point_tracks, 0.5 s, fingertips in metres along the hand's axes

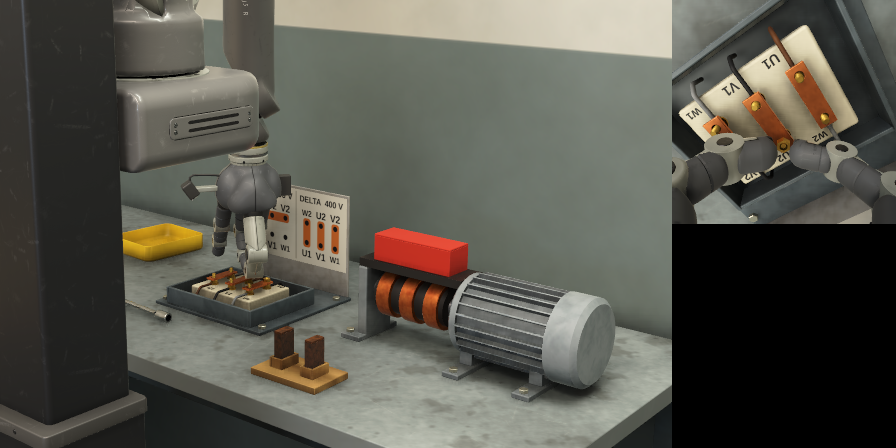R -135 73 1741, -2 96 28, -25 -28 93, 8, tips 0 -17 158, 30 113 167, 0 14 160, -30 112 167. Base. Camera 573, 1 -97 -26
0: (247.6, 195.6, 1.707)
1: (249.7, 273.1, 1.728)
2: (246.4, 267.3, 1.754)
3 thumb: (0.000, -0.017, 0.158)
4 index: (0.030, 0.113, 0.167)
5 middle: (0.000, 0.014, 0.160)
6 ring: (-0.030, 0.112, 0.167)
base: (0.000, 0.000, 0.000)

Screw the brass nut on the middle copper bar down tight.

0: (248.1, 195.3, 1.709)
1: (254.9, 271.7, 1.735)
2: (239.5, 268.5, 1.748)
4 index: (0.030, 0.125, 0.157)
5 middle: (0.000, 0.015, 0.160)
6 ring: (-0.030, 0.124, 0.158)
